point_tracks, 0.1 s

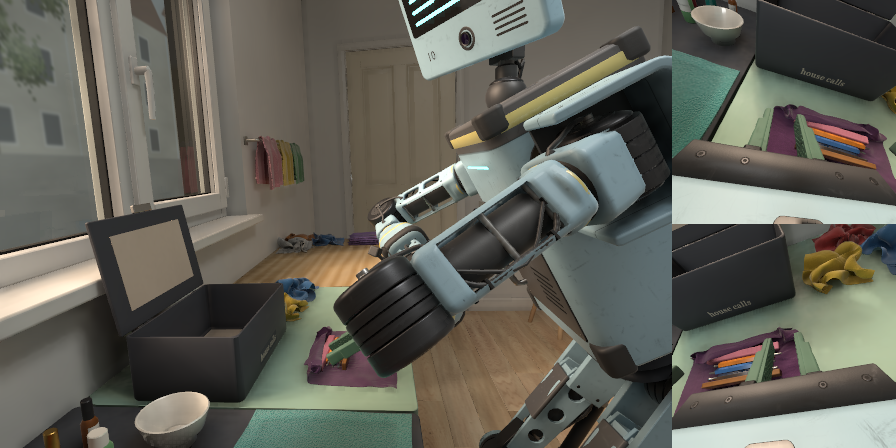R 23 204 929, -82 54 19, 16 -10 98, 29. L -1 234 740, -82 54 17, 8 -18 98, 30. Base. Camera 389, -5 -99 -14
0: (388.8, 284.9, 0.906)
1: (343.3, 314.6, 0.905)
2: (346.2, 307.9, 0.953)
10: (389.7, 317.4, 0.720)
11: (335.6, 343.8, 0.765)
12: (333.5, 357.2, 0.715)
base: (0.000, 0.000, 0.000)

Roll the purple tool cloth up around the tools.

0: (388.3, 279.8, 0.898)
1: (344.2, 311.9, 0.901)
2: (348.6, 307.1, 0.945)
10: (388.5, 309.1, 0.720)
11: (336.4, 339.8, 0.763)
12: (336.7, 354.8, 0.714)
